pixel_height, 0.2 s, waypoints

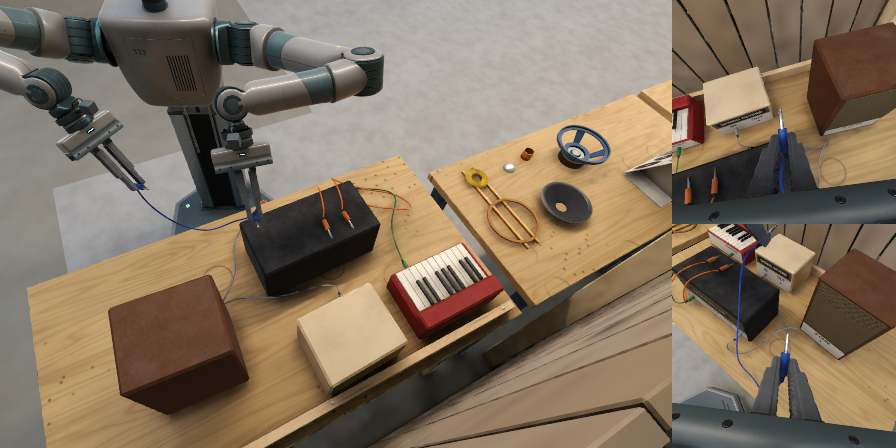R -438 789 601, 49 82 -29, -51 0 -86, 12. L -138 791 525, 18 82 -55, -95 0 -31, 13. Base. Camera 1168, 6 84 54, 100 -8 0

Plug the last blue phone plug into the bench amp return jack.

R138181379500502499488 L256218378500477499487 B500500500
